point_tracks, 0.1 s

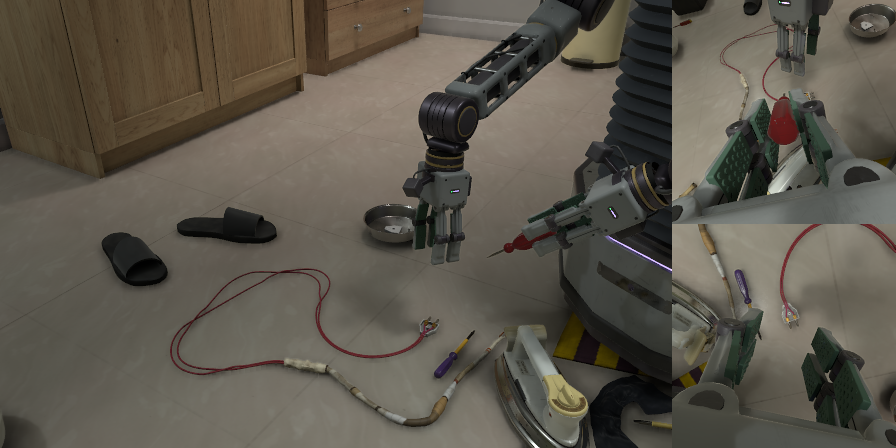R 176 39 1089, -2 92 40, -37 -38 85, 53. L 310 13 919, -64 38 67, 51 -43 74, 23. Camera 756, -2 -87 -49
0: (441.3, 180.8, 1.041)
1: (445.8, 253.8, 1.058)
2: (424.7, 236.8, 1.120)
10: (619.2, 198.6, 0.840)
11: (546.7, 225.4, 0.935)
12: (539.1, 238.0, 0.904)

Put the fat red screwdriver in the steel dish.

0: (437.3, 169.6, 1.024)
1: (444.4, 243.2, 1.045)
2: (428.4, 225.0, 1.109)
10: (619.4, 198.5, 0.840)
11: (544.9, 228.6, 0.927)
12: (541.3, 234.5, 0.912)
